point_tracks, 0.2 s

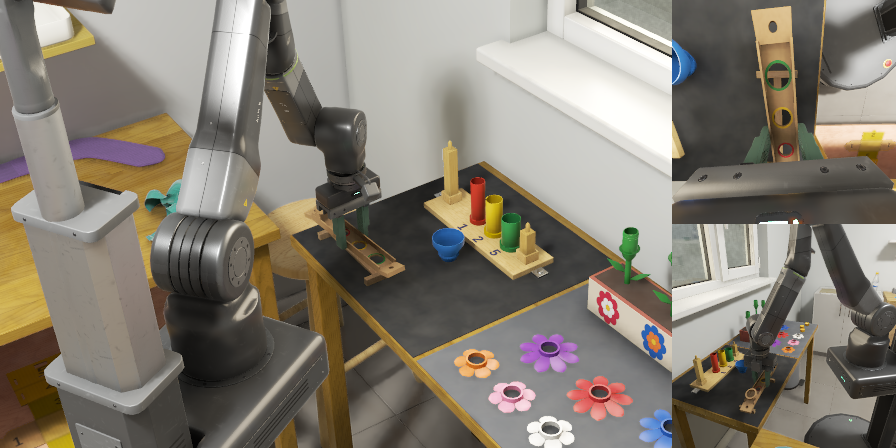R 30 23 2048, 8 82 56, -83 37 -42, 37. Base. Camera 1966, -9 -82 -56
0: (346.4, 180.5, 1.980)
1: (364.1, 230.1, 2.060)
2: (338.4, 241.7, 2.036)
base: (0.000, 0.000, 0.000)

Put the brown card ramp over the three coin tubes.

0: (362.8, 165.0, 1.966)
1: (378.1, 215.1, 2.047)
2: (354.2, 225.6, 2.026)
